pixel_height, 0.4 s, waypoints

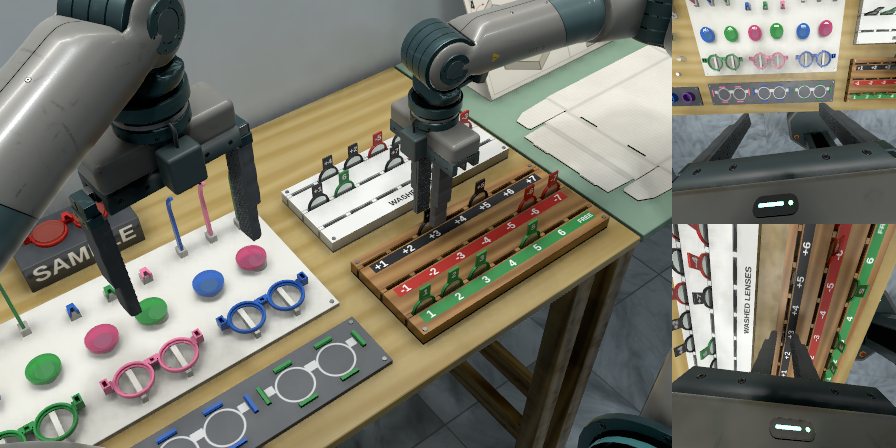R 101 733 765, 0 100 0, 57 0 -82, 26. L -164 508 472, 0 100 0, 75 0 66, 128. Base. Camera 771, -3 70 71, 100 5 0

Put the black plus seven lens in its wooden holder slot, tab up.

R420171084 L191260263 B500500500
